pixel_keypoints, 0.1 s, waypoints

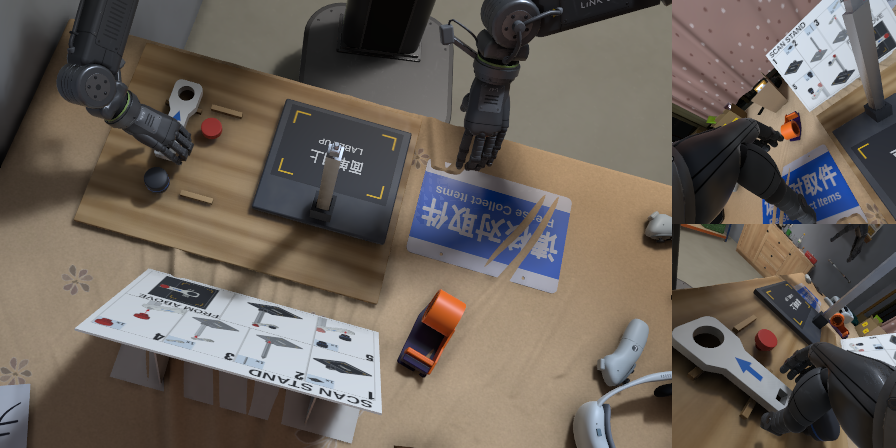R -305 -149 1197, -9 29 95, 96 27 0, 54, tips 12 6 104, 18 73 106, 3 72 105, -10 73 102, -23 75 92. L 201 -139 1040, -9 30 95, 8 -95 31, 81, tips 13 10 103, 18 -89 104, 3 -90 105, -11 -90 102, -24 -88 86. Base. Camera 1164, 9 -30 -95

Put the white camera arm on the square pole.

R321333506311369505353387505t500500500i500500500m500500500r500500500 L650312500628324500626410500 B500500500
